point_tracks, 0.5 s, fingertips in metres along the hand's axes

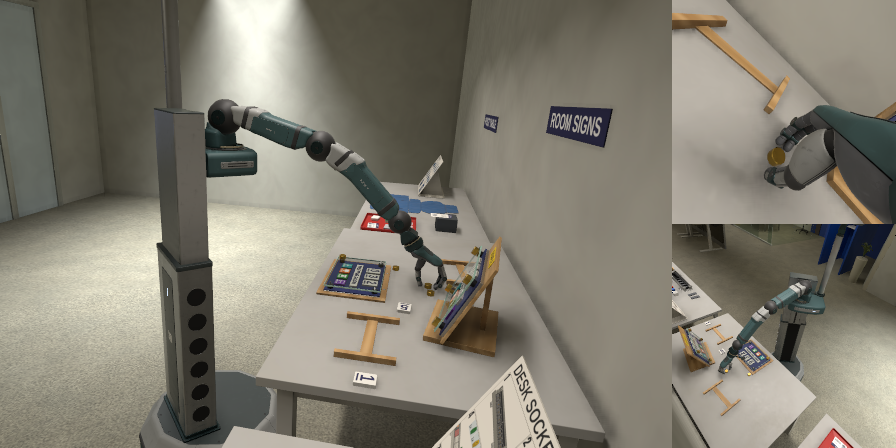R 311 201 1484, -5 96 28, 97 11 -20, 36, tips 15 21 124, 24 72 125, 6 73 125. Base. Camera 606, 5 -96 -28
0: (431.3, 249.2, 1.451)
1: (418.8, 281.5, 1.490)
2: (435.7, 283.9, 1.478)
3 thumb: (0.015, 0.021, 0.124)
4 index: (0.024, 0.072, 0.125)
5 middle: (0.006, 0.073, 0.125)
base: (0.000, 0.000, 0.000)

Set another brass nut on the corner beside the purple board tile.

0: (431.3, 249.1, 1.451)
1: (421.4, 281.9, 1.488)
2: (433.0, 283.5, 1.480)
3 thumb: (0.015, 0.030, 0.124)
4 index: (0.024, 0.062, 0.125)
5 middle: (0.006, 0.063, 0.125)
